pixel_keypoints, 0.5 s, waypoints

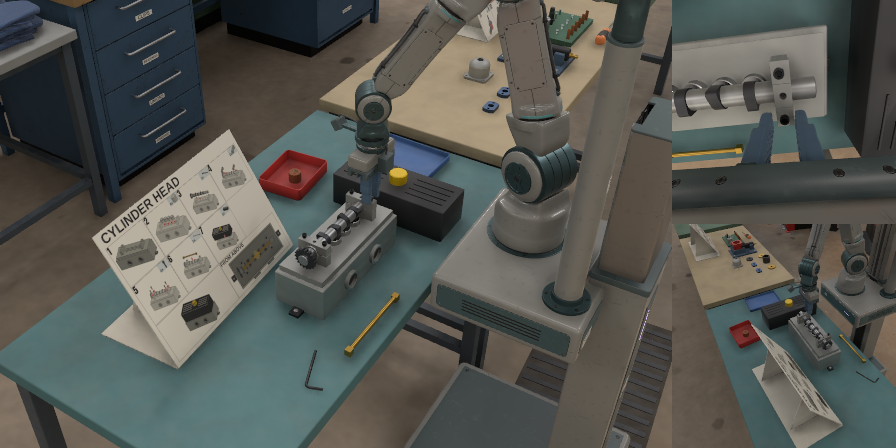R 73 -63 1684, 0 79 61, 56 -51 65, 22. Camera 1144, 0 -79 -61

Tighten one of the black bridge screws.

R535383500530463499537447501
